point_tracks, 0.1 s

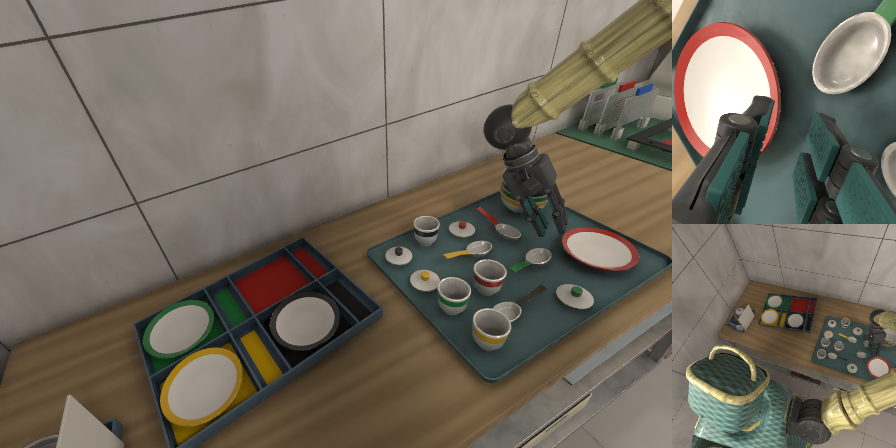R 461 -4 752, 52 82 24, -64 19 74, 26. Base. Camera 559, -11 -80 -59
0: (527.9, 173.8, 0.723)
1: (561.9, 219.2, 0.735)
2: (538.2, 223.4, 0.770)
base: (0.000, 0.000, 0.000)

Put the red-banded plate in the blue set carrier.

0: (531.3, 175.0, 0.726)
1: (565.1, 219.7, 0.739)
2: (541.3, 224.0, 0.773)
